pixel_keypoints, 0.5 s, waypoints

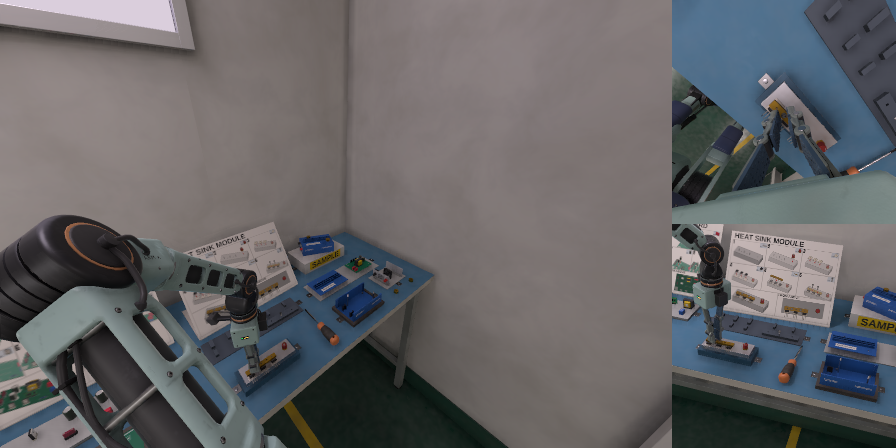R -231 392 697, 0 91 42, -26 -41 88, 14. Base. Camera 1569, 0 -91 -42

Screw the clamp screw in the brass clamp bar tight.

R412659500425708512412702488 B500500500
